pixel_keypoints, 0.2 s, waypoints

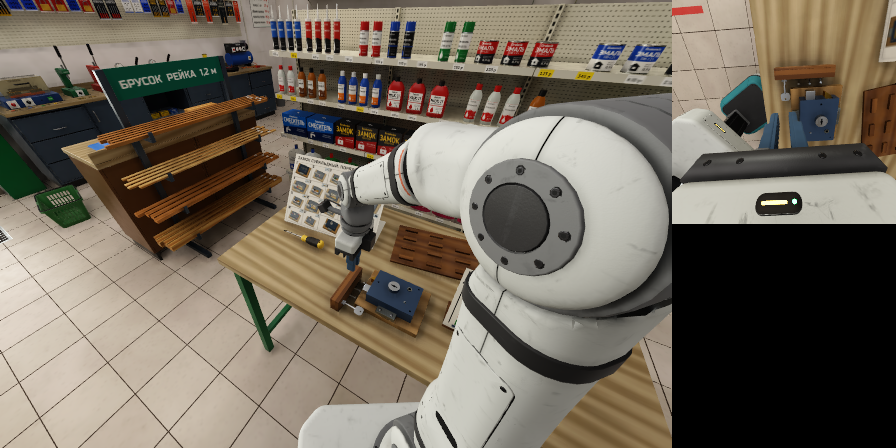R 44 100 629, 0 76 65, 50 -56 66, 14. Base. Camera 705, 0 -77 -64

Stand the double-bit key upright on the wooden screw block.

R517514524513571521519558520
